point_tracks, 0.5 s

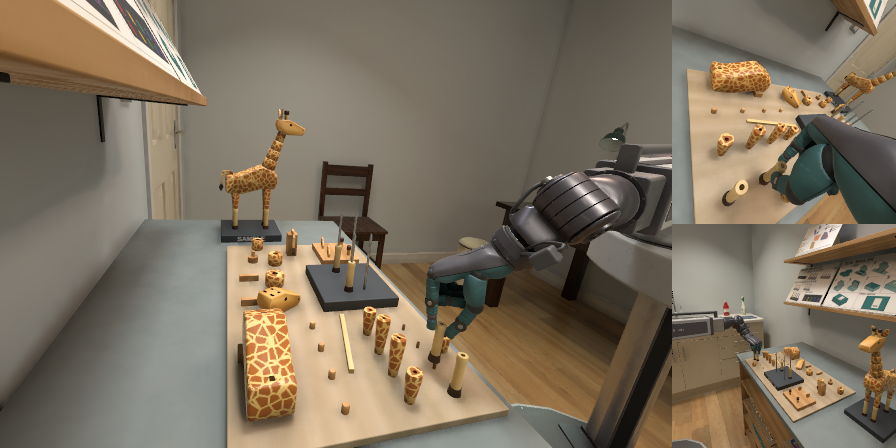R 156 149 498, -16 97 21, -83 -24 50, 0, tips 15 36 122, 16 63 122, 7 33 77, -8 29 69, -17 30 62. Camera 354, 10 -95 -28
0: (461.2, 246.7, 0.473)
1: (448.8, 327.4, 0.493)
2: (435.3, 322.0, 0.503)
3: (0.015, 0.036, 0.122)
4: (0.016, 0.063, 0.122)
5: (0.007, 0.033, 0.077)
6: (-0.008, 0.029, 0.069)
7: (-0.017, 0.030, 0.062)

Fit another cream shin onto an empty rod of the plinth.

0: (437.6, 202.8, 0.517)
1: (426.6, 278.4, 0.537)
2: (414.5, 274.2, 0.548)
3: (0.015, 0.042, 0.121)
4: (0.017, 0.058, 0.121)
5: (0.007, 0.033, 0.076)
6: (-0.008, 0.029, 0.068)
7: (-0.017, 0.031, 0.062)
